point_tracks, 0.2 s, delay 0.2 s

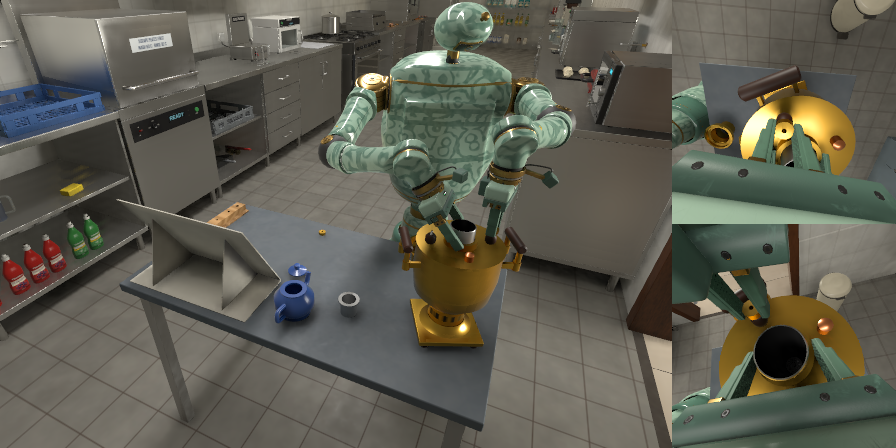R 284 27 907, 58 80 18, -41 47 -78, 75. L 355 8 895, 1 85 52, -55 44 -71, 23. Base. Camera 788, 0 -85 -52
0: (431.2, 192.0, 0.886)
1: (462.6, 224.7, 0.945)
2: (455.6, 245.3, 0.870)
10: (503.7, 178.2, 0.833)
11: (489.6, 231.0, 0.880)
12: (494.8, 222.5, 0.911)
base: (0.000, 0.000, 0.000)

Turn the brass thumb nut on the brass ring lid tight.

0: (431.1, 192.0, 0.886)
1: (462.2, 225.7, 0.940)
2: (455.7, 244.1, 0.874)
10: (503.7, 178.6, 0.833)
11: (488.1, 227.6, 0.894)
12: (495.9, 226.3, 0.898)
